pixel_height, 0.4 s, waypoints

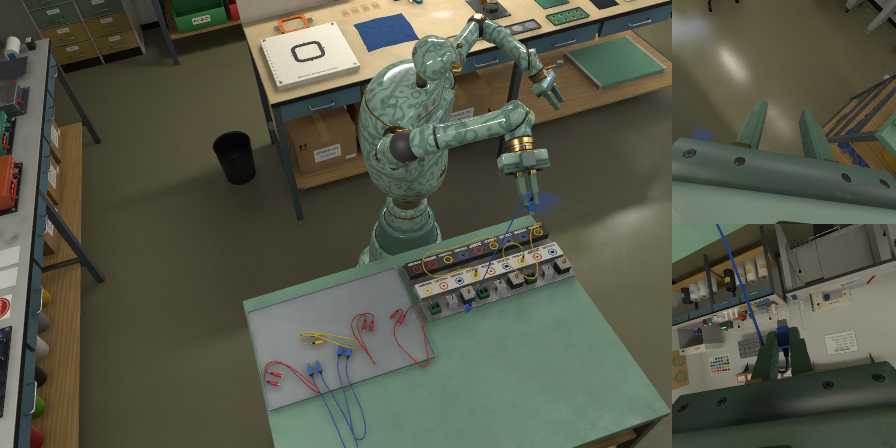R 377 1029 893, 8 53 -84, 99 1 11, 14. L 727 1399 1702, 59 71 -39, -54 -1 -84, 40. Base. Camera 1640, -7 77 64, 100 9 0

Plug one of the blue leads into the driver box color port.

R528201611500500500486 L557102241500500500500 B500500500
